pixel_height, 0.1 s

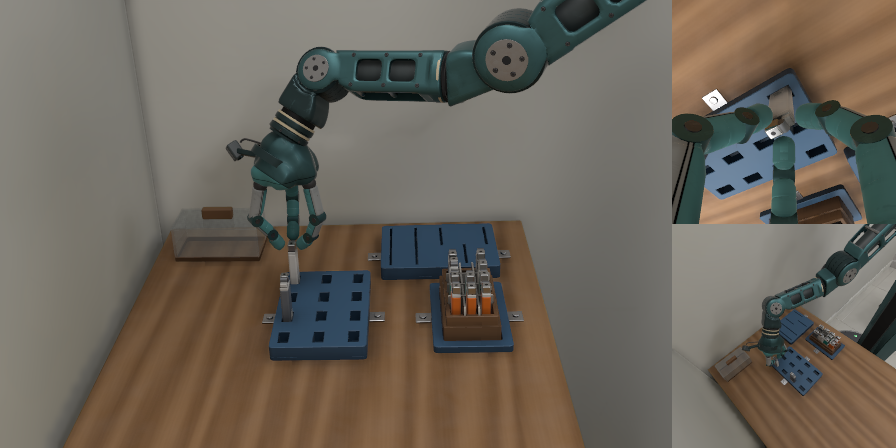R -99 595 1188, 0 100 0, 90 0 45, 22, tips 0 -19 152, 17 10 153, -16 9 152. Base. Camera 686, -2 44 90, 100 6 0

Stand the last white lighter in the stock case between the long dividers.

R291238087500500500492t500504500i495497500m504498500 B500500500
